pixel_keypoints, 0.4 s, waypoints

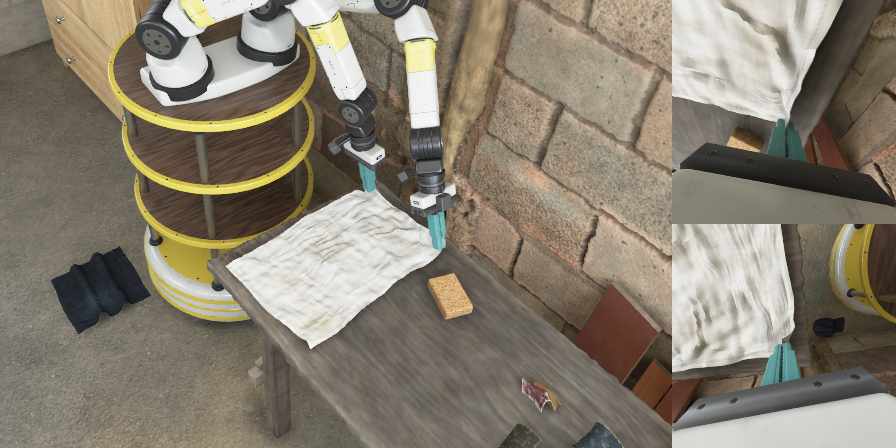R 88 -102 1959, 14 70 70, -64 -48 60, 2. L 255 48 1824, 16 91 38, 79 -36 51, 2. Camera 1379, 3 -69 -73

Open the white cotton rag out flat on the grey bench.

R528391503535444504531441501 L597462502604526502600530504
